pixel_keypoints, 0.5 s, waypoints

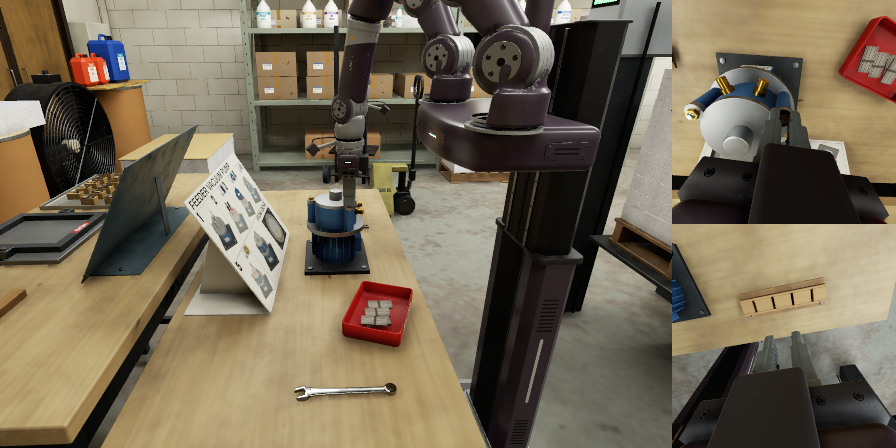R 68 -241 1313, 0 92 40, -3 -40 92, 20. L 34 -59 996, 2 92 39, -9 39 -92, 12. Base. Camera 534, -1 -92 -40

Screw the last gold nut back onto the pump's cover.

R520334501520392501519388501 L512392501513467494512458508 B500500500
